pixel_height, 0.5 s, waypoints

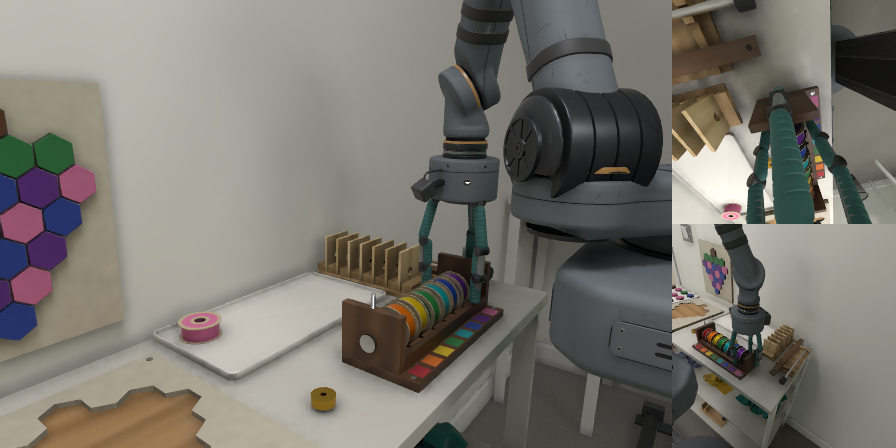R 190 262 702, 0 100 1, 99 0 -15, 76. Base. Camera 308, 0 23 97, 100 0 0

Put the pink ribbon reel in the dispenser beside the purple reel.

R456272063501498500500
